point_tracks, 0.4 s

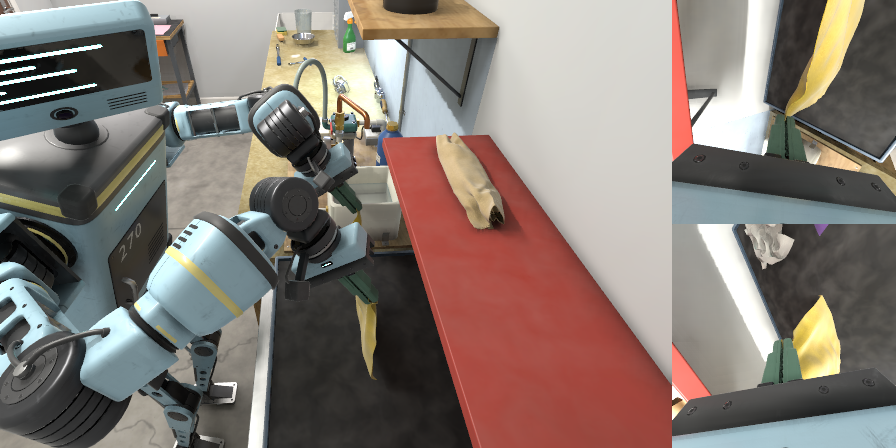R 51 109 602, 57 65 50, -81 37 45, 2. L 36 -37 759, 58 58 57, -81 47 35, 2. Base. Camera 746, 0 -74 -67
0: (322.4, 245.0, 0.542)
1: (373.5, 290.9, 0.597)
2: (361.6, 294.9, 0.607)
10: (316.3, 163.3, 0.690)
11: (348.7, 206.7, 0.763)
12: (357.8, 201.4, 0.755)
base: (0.000, 0.000, 0.000)

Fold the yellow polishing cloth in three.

0: (322.4, 245.2, 0.542)
1: (373.1, 291.1, 0.597)
2: (362.0, 294.8, 0.607)
10: (316.3, 163.4, 0.690)
11: (349.0, 206.6, 0.762)
12: (357.5, 201.7, 0.755)
